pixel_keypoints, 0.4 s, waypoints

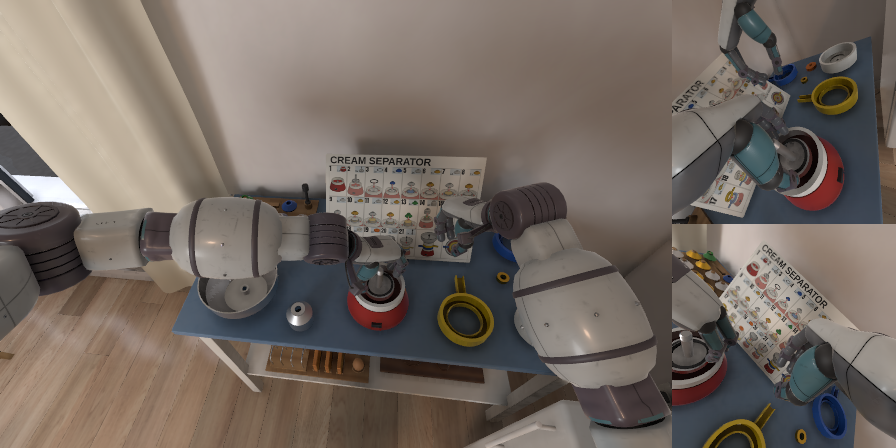R 272 43 762, 6 65 76, -24 -73 64, 26, tips 21 35 153, 34 82 154, 9 81 154. L 105 129 784, 7 63 77, -84 45 -29, 69, tips 21 -13 153, 34 -102 155, 9 -103 155. Base. Camera 810, -6 -65 -76

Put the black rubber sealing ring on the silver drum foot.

R626473500619539497608512503t500500499i500501500m500501500 L544542514526598512557568514t500500500i500500500m500500500 B500500500
